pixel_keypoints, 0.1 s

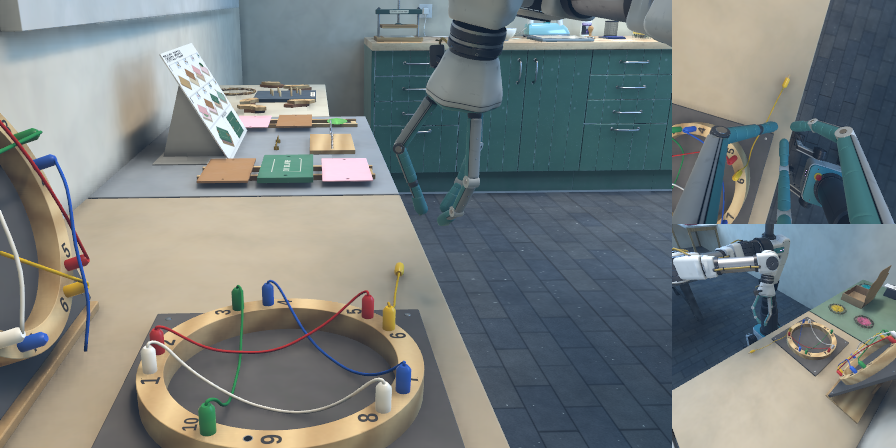R 127 -19 830, -11 84 53, 97 21 -13, 22, tips 0 -18 200, 15 9 199, -15 9 199. Base. Camera 1145, 0 -95 -32

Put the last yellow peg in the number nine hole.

R615356534585469545610486532t500500500i501500501m500500500 B500500500
